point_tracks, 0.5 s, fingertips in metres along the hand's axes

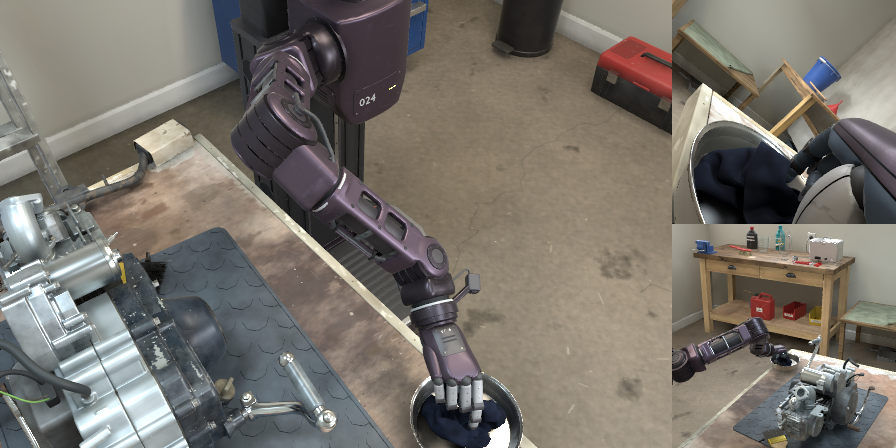R 171 247 868, 10 92 39, 28 35 -89, 31, tips 12 9 105, 12 70 106, 5 36 62, -8 35 54, -18 32 50. Camera 851, -1 -68 -74
0: (459.7, 330.1, 0.821)
1: (453.2, 394.7, 0.891)
2: (470.6, 417.6, 0.845)
3 thumb: (0.012, 0.009, 0.105)
4 index: (0.012, 0.070, 0.106)
5 middle: (0.005, 0.036, 0.062)
6 ring: (-0.008, 0.035, 0.054)
7 little: (-0.018, 0.032, 0.050)

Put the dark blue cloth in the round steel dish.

0: (461.3, 280.8, 0.770)
1: (454.1, 353.2, 0.840)
2: (472.9, 375.6, 0.793)
4 index: (0.012, 0.070, 0.105)
5 middle: (0.005, 0.036, 0.063)
6 ring: (-0.008, 0.034, 0.055)
7 little: (-0.018, 0.032, 0.049)
